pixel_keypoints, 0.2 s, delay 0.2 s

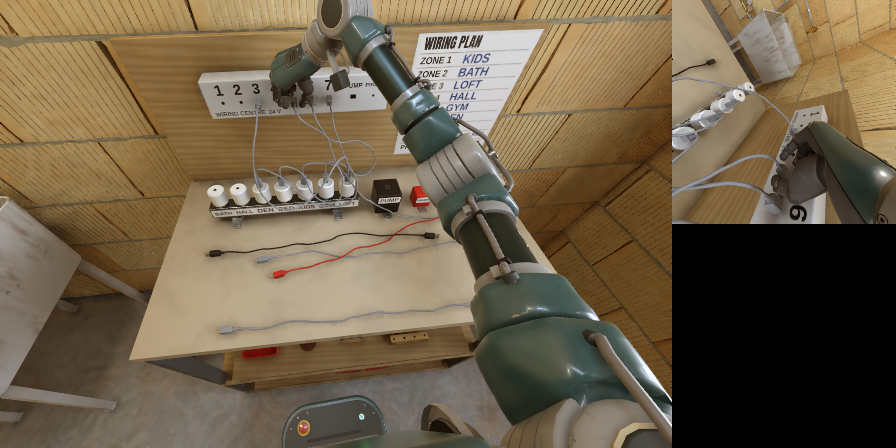R -99 -282 596, -7 18 98, -99 11 -9, 13, tips 15 28 124, 15 66 125, 6 44 74, -10 40 66, -21 39 59. Base. Head -9 52. Camera 584, 0 -61 -79

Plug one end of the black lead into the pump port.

R451258498462319498451320499t500500500i500499500m500500500r500500500l500500500 B500500500 E500500
